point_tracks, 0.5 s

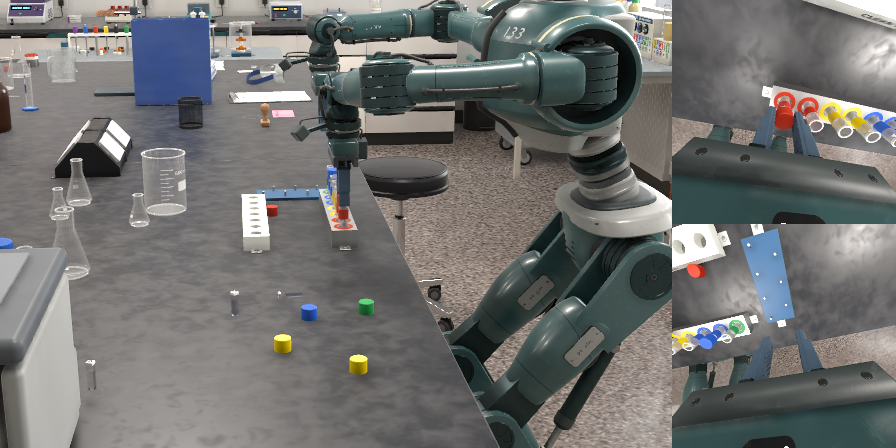R -27 -224 2275, 1 96 29, -10 -29 95, 33. L 14 -50 1943, 1 96 30, -9 -29 95, 24. Base. Camera 613, 0 -96 -29
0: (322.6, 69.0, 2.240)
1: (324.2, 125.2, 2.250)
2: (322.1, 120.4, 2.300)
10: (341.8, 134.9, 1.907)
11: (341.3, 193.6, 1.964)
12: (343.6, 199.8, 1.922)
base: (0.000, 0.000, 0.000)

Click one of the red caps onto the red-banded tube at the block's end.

10: (341.9, 134.9, 1.907)
11: (340.9, 192.6, 1.971)
12: (344.0, 200.9, 1.915)
